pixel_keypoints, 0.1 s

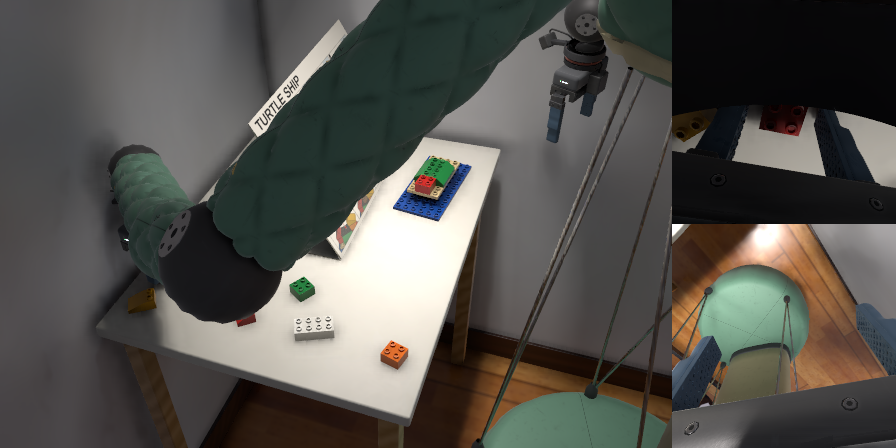R 439 -191 1269, 5 76 64, 70 -48 52, 110. L -308 76 1218, 5 77 64, 52 -57 63, 53. Base. Camera 1548, -5 -76 -65

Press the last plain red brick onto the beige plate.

R743259500 L315484500337552491322571510 B500500500
